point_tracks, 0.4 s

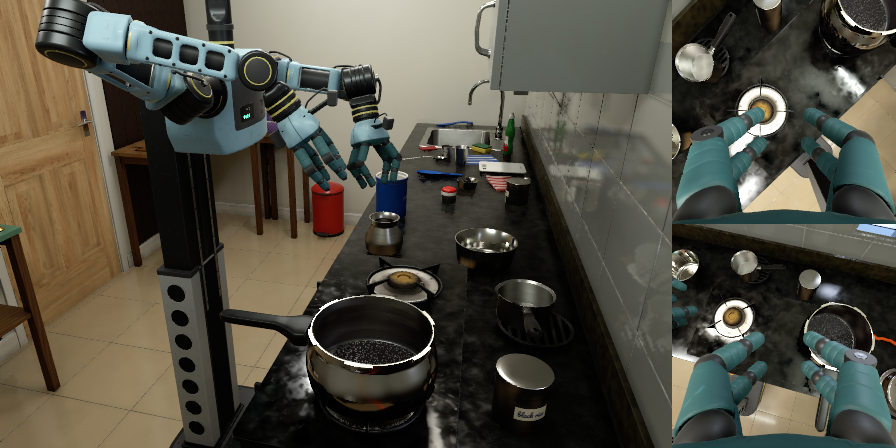R -7 -92 929, 57 76 32, 0 39 -92, 40, tips 18 -28 131, 19 28 131, -19 28 131, -19 -28 131. L 94 -100 1142, 19 98 6, -86 20 -46, 40, tips 19 28 131, 19 -28 131, -19 -28 131, -19 28 130. Base. Camera 735, -1 -92 -38
0: (292.4, 118.8, 0.890)
1: (331.4, 168.0, 0.956)
2: (331.3, 177.6, 0.901)
3: (0.018, -0.028, 0.131)
4: (0.019, 0.028, 0.131)
5: (-0.019, 0.028, 0.131)
6: (-0.019, -0.028, 0.131)
10: (366.8, 125.8, 1.135)
11: (365.7, 180.7, 1.129)
12: (387.7, 176.5, 1.156)
13: (0.019, 0.028, 0.131)
14: (0.019, -0.028, 0.131)
15: (-0.019, -0.028, 0.131)
16: (-0.019, 0.028, 0.130)
base: (0.000, 0.000, 0.000)

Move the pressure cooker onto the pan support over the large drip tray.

0: (291.8, 118.8, 0.890)
1: (331.0, 168.1, 0.955)
2: (330.8, 177.7, 0.900)
3: (0.018, -0.028, 0.130)
6: (-0.019, -0.029, 0.131)
10: (366.4, 125.7, 1.134)
11: (365.3, 180.7, 1.128)
12: (387.4, 176.4, 1.156)
base: (-0.006, -0.096, 0.000)
